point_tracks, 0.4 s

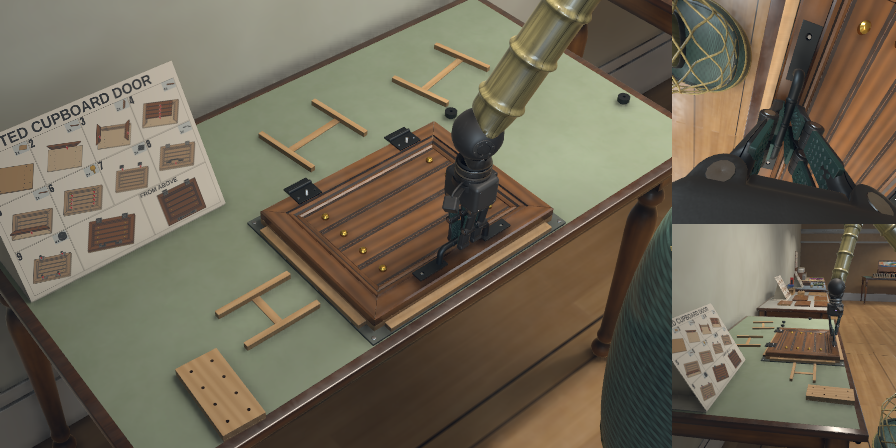R 233 16 1794, 0 71 70, -62 -55 56, 12. Base. Camera 1361, 1 -71 -70
0: (470.3, 182.5, 1.710)
1: (470.1, 236.6, 1.785)
2: (457.8, 226.8, 1.803)
base: (0.000, 0.000, 0.000)

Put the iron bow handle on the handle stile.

0: (469.5, 186.8, 1.716)
1: (467.1, 238.6, 1.795)
2: (459.4, 232.4, 1.806)
